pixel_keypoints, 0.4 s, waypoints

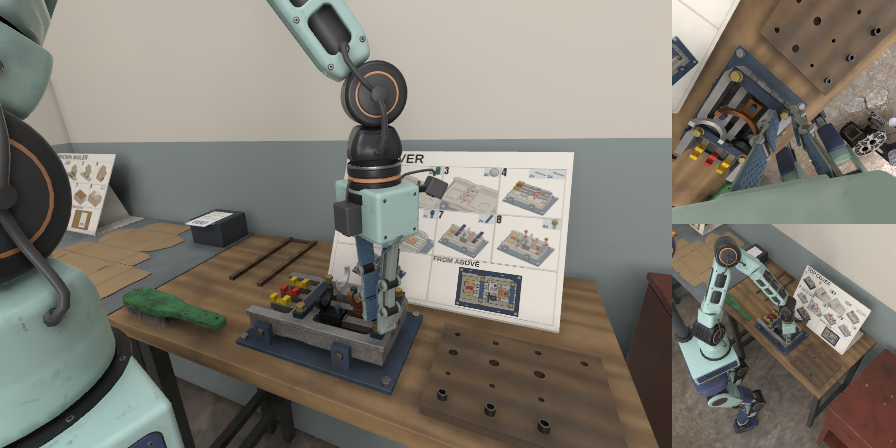R 59 121 470, 7 94 34, 49 26 -83, 22. Base. Camera 360, -6 -94 -34

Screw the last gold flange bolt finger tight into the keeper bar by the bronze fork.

R545456460527570494570604430 B500500500
